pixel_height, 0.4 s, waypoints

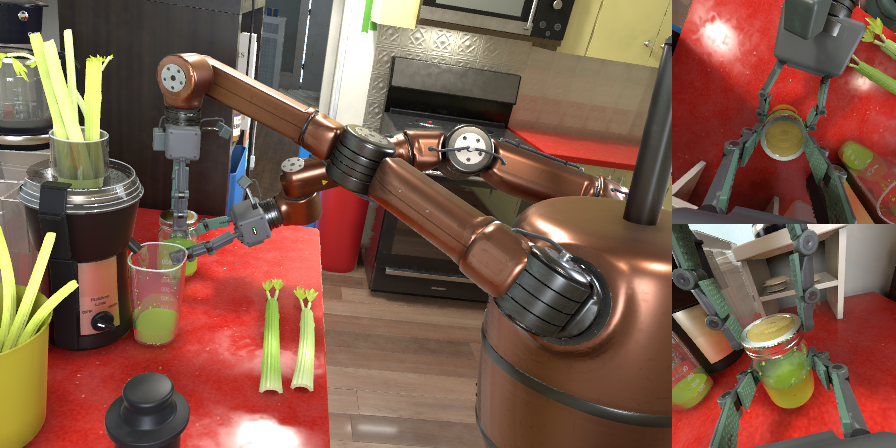R -246 508 973, -89 38 -27, -29 0 96, 78. L -250 435 972, -1 100 -1, 31 0 -95, 72. Camera 569, 6 39 92, 99 -15 0

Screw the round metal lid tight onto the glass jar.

R178245061499500500491 L178214129500596498492
